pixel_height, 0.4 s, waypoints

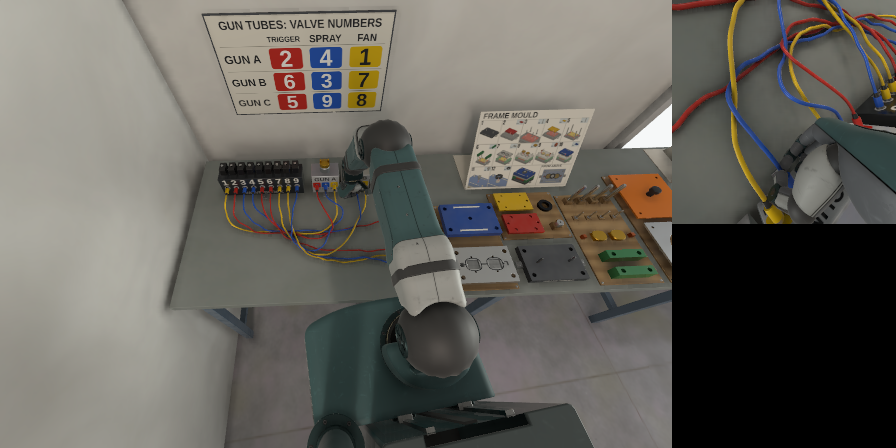R 84 907 685, 55 75 36, -80 60 -6, 0, tips 18 35 106, 19 53 108, 6 44 68. Base. Head -10 59. Camera 948, 0 86 51, 100 0 0

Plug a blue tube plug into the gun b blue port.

R357187042500500500500t502514492i503487491m500500496 B500500500
